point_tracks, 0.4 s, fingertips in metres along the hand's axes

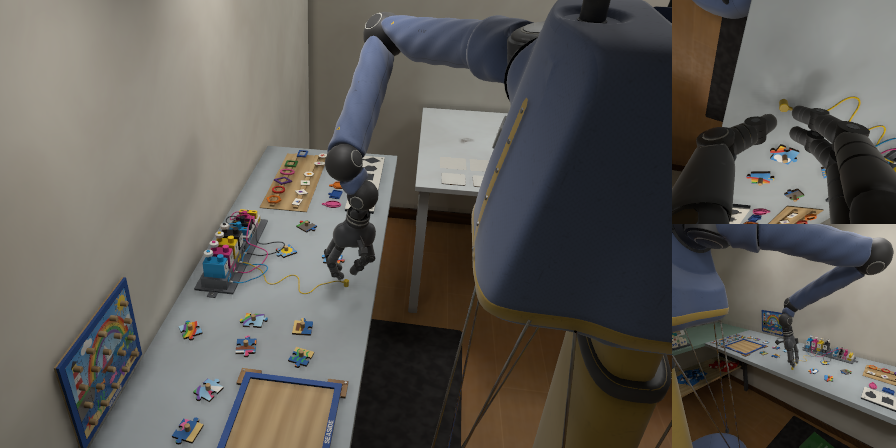R 30 123 1673, -13 73 67, -97 4 -23, 18, tips 0 -21 177, 15 20 178, -15 19 178. Base. Camera 1842, 1 -85 -53
0: (352.7, 236.4, 1.592)
1: (352.6, 267.7, 1.677)
2: (339.2, 268.4, 1.668)
3 thumb: (0.000, -0.021, 0.177)
4 index: (0.015, 0.020, 0.178)
5 middle: (-0.015, 0.019, 0.178)
base: (0.000, 0.000, 0.000)

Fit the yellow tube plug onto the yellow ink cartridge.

0: (352.6, 237.1, 1.594)
1: (351.8, 268.1, 1.679)
2: (338.7, 269.5, 1.668)
5 middle: (-0.015, 0.018, 0.178)
base: (0.000, 0.000, -0.001)
